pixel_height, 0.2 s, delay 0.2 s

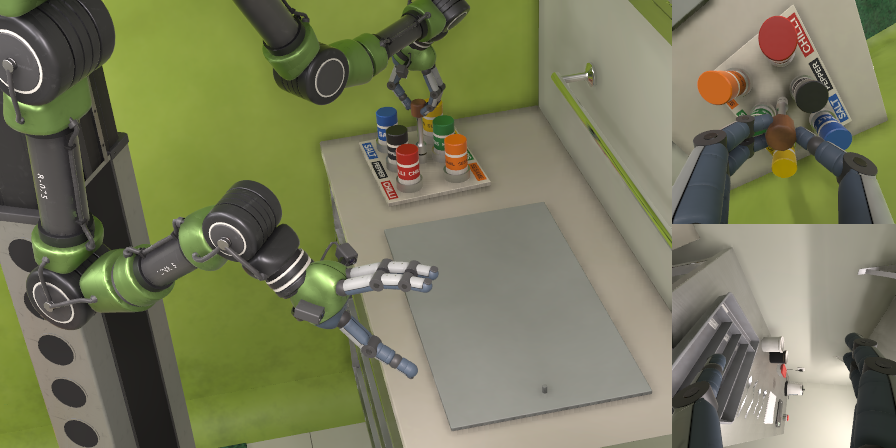R 4 841 1000, 91 20 -36, 19 -98 -8, 126, tips 0 -75 146, 12 74 147, -12 74 147. L 52 1100 1994, 0 100 0, -89 0 45, 21, tips 0 18 142, 12 -20 145, -12 -20 145. Base. Camera 1246, -6 57 82, 99 10 0

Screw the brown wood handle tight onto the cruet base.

R412323405500500500500i500500500m500500500 L416103147500614500484t500464476i500536482m500534483 B500500500
